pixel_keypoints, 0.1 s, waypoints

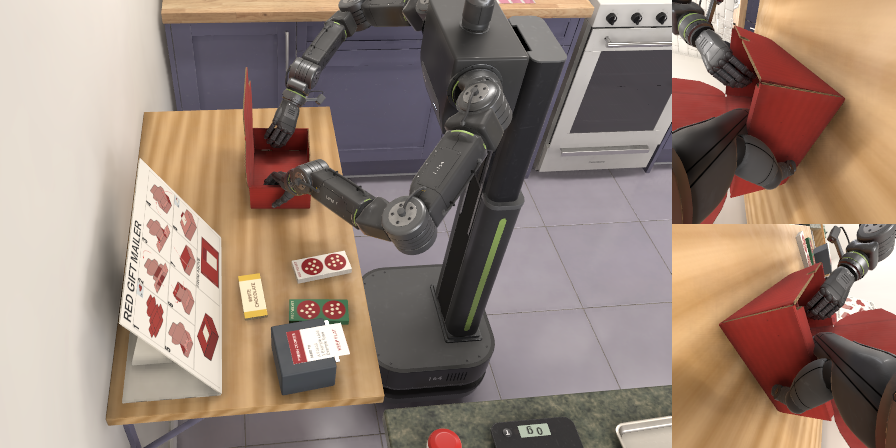R -164 -225 1824, -54 60 60, 3 72 -69, 4, tips 12 32 102, 18 48 104, 3 49 104, -10 50 101, -23 50 92. L -154 -54 1674, -55 66 52, 14 68 -72, 4, tips 12 -33 102, 18 -49 103, 3 -50 103, -10 -51 102, -23 -52 92. Base. Camera 1200, 5 -69 -72

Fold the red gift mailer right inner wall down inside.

R462336503440378502440384505t504520492i500492497m500496499r500499499l500499500 L462419501439471503438465500t506480491i500508497m500505498r500502499l500500500 B500501500
